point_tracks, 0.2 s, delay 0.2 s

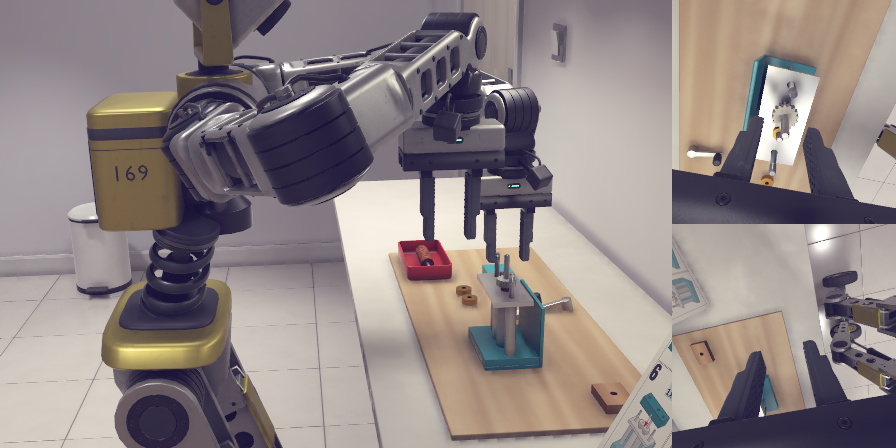R 129 5 967, 2 96 29, -100 4 -4, 36. L 251 42 1239, 3 96 29, -100 5 -4, 38. Base. Camera 581, -3 -96 -29
0: (449.9, 122.9, 0.932)
1: (472.7, 226.2, 0.968)
2: (423.9, 228.1, 0.966)
10: (508.8, 171.5, 1.203)
11: (486.9, 252.4, 1.237)
12: (526.2, 250.4, 1.240)
base: (0.000, 0.000, 0.000)

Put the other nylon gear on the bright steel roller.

0: (449.9, 122.8, 0.932)
1: (472.7, 226.1, 0.968)
2: (423.9, 228.0, 0.966)
10: (513.6, 148.3, 1.256)
11: (491.3, 226.6, 1.290)
12: (531.0, 224.7, 1.292)
